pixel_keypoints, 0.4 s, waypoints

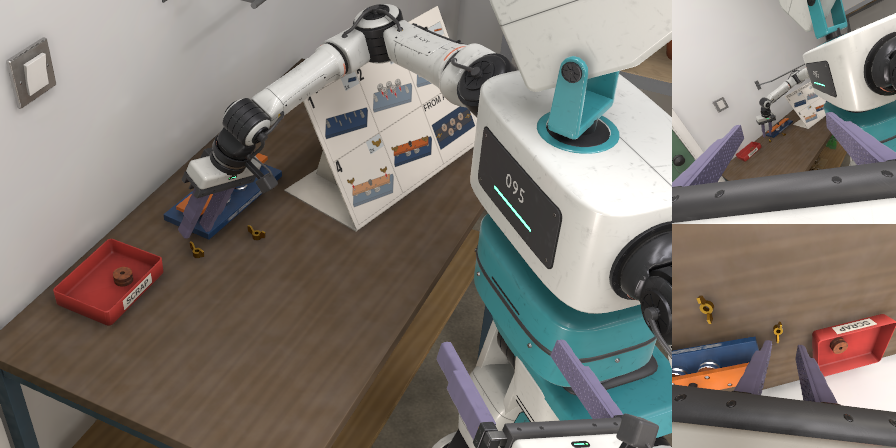R -251 4 1714, -41 66 63, -68 24 -69, 38. L 182 141 1019, -27 -55 79, 94 2 34, 128. Base. Camera 1157, 0 -78 -63

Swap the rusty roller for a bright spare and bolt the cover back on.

R379435502373499502348512503 L718817500727693500606698500 B500500500
